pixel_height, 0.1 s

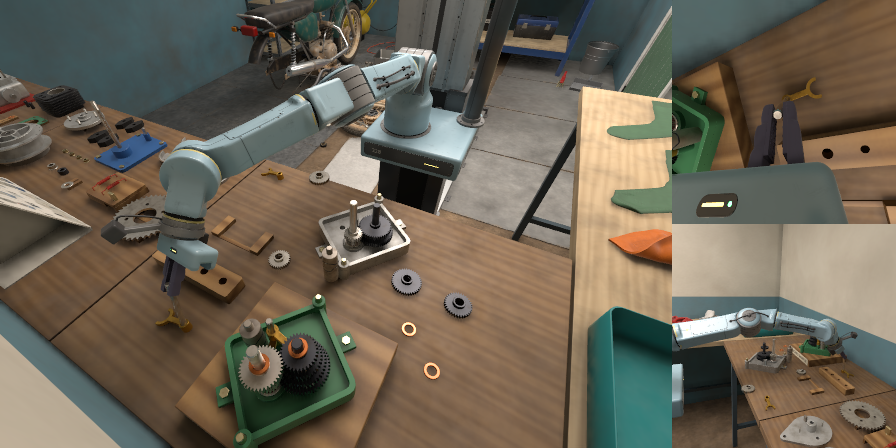R -291 437 286, -29 73 -62, -82 15 56, 9. Base. Camera 538, -2 72 69, 100 3 0

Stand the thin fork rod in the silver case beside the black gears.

R179287102504496497492 B500500500
